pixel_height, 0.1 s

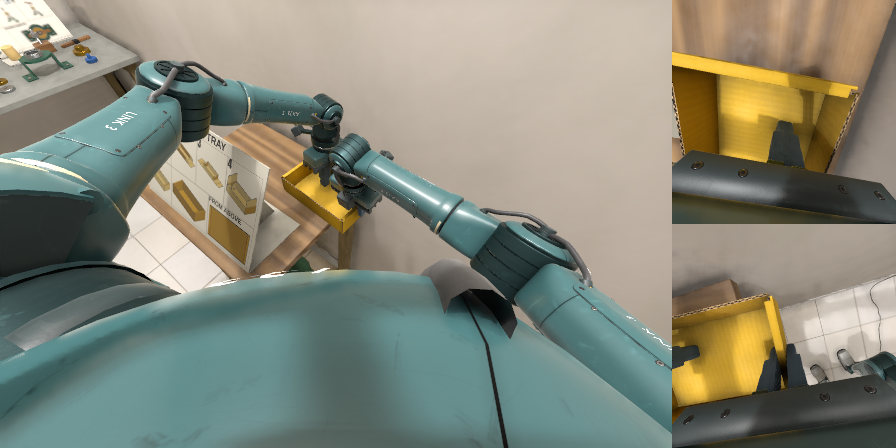R 58 520 397, 15 97 17, 75 0 -67, 9. L -32 541 514, -4 100 -4, 71 6 71, 0. Base. Head 22 56. Camera 555, 0 83 56, 100 0 0

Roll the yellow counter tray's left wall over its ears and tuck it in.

R357213014500499500498 L324184002498500500500 B500500500
